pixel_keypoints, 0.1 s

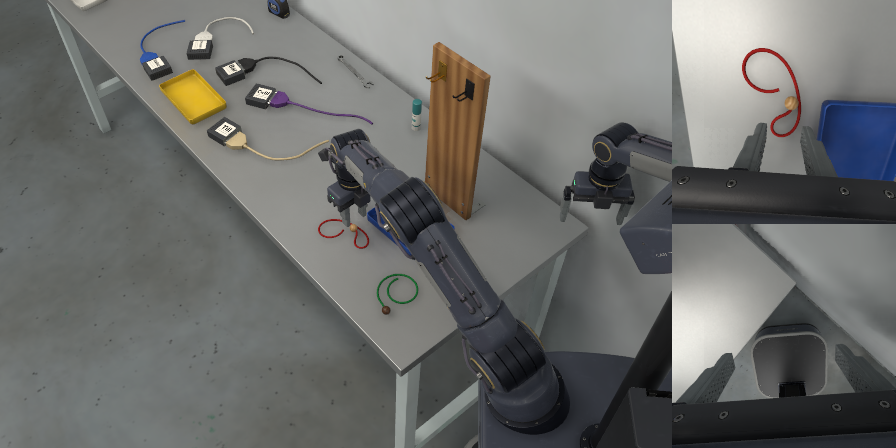R 564 -16 1582, 6 64 77, 99 6 -12, 110. L 43 -19 1680, 5 63 77, 79 -50 35, 37. Camera 2167, -5 -63 -77

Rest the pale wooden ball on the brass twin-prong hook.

R765433500722485500783490500 L515435501527477501508495501
